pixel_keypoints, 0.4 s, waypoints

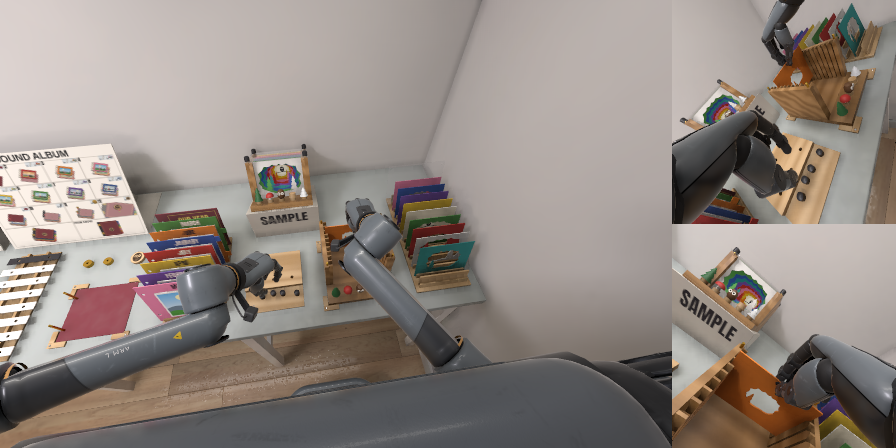R 48 2 748, -2 38 92, -16 -91 37, 0, tips 17 42 123, 24 54 125, 6 54 124, -14 43 56. L -170 150 674, 1 57 82, -45 73 -51, 12, tips 17 -26 123, 25 -67 124, 6 -43 74, -13 -40 66. Base. Head -8 55. Camera 776, 0 -57 -82

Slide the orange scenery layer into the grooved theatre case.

R519481530516512526514503526t507535480i498478489m500482489r500500500 L420555500t500500500i500500500m500500500r500500499 B500500500
